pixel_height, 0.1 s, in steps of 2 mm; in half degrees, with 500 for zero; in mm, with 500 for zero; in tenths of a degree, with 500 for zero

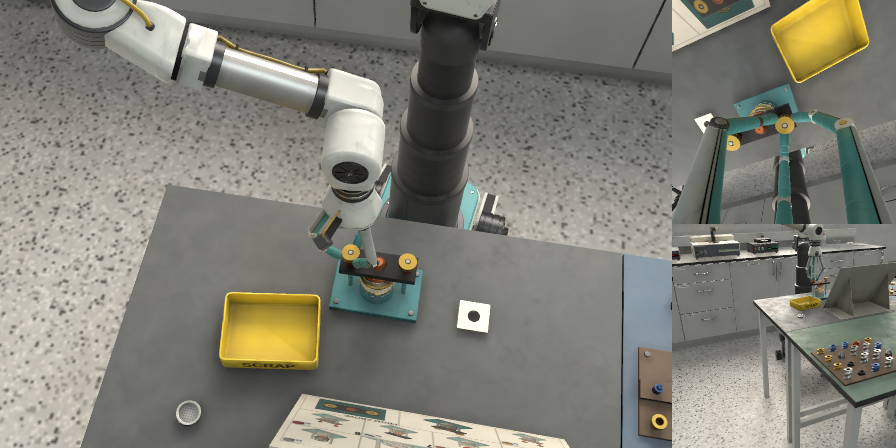R 14 1152 590, 0 100 0, -49 0 87, 23, tips 0 -17 198, 17 9 199, -16 10 199. Base. Camera 2065, -1 87 49, 100 1 0

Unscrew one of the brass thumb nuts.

R351252456500445500485t500518494i471488488m530488488 B500500500
